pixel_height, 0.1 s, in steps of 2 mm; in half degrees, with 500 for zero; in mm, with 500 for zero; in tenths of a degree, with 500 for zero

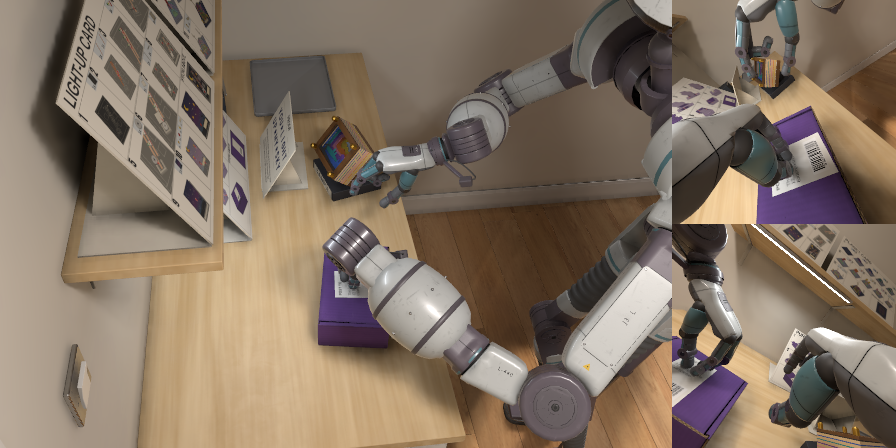R 88 1079 1171, -50 86 -3, -86 -50 -4, 38, tips 21 18 153, 21 98 155, 9 54 92. L 43 1169 1000, 1 100 -1, 13 -1 -99, 1, tips 23 -47 153, 30 -69 154, 6 -67 154. Base. Camera 2063, 1 71 71, 100 -1 0

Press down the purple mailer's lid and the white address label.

R369194492500500500499t500500500i500500500m500500500 L344278445500500500499t498496500i500503500m501502500 B500500500
